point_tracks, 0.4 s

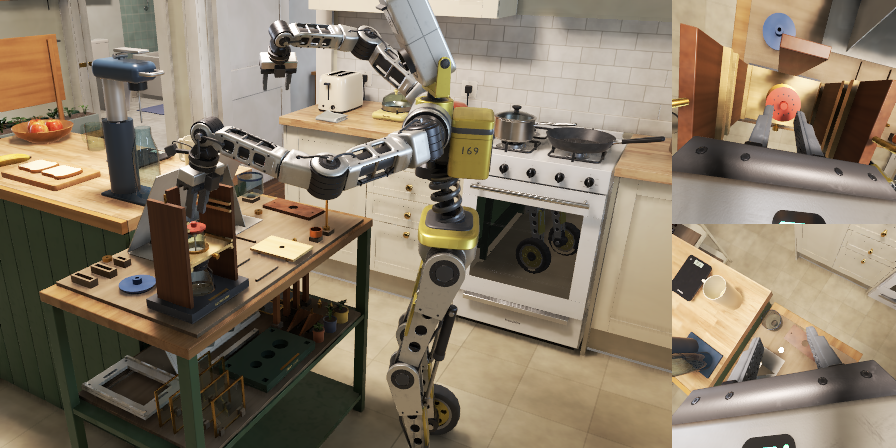R -193 -445 1981, -15 54 83, 97 -8 23, 60. L -340 -34 1492, -24 84 49, 50 -33 80, 30. Base. Camera 804, 1 -92 -38
0: (277.8, 56.1, 1.882)
1: (262.5, 85.1, 1.972)
2: (287.3, 84.4, 1.990)
10: (201.5, 165.4, 1.433)
11: (201.8, 206.0, 1.511)
12: (187.8, 212.3, 1.472)
base: (0.000, 0.000, 0.000)

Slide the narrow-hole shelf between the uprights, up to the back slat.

0: (277.8, 56.1, 1.882)
1: (262.6, 85.0, 1.971)
2: (287.4, 84.3, 1.990)
10: (234.1, 158.7, 1.403)
11: (232.3, 201.0, 1.480)
12: (220.2, 207.7, 1.439)
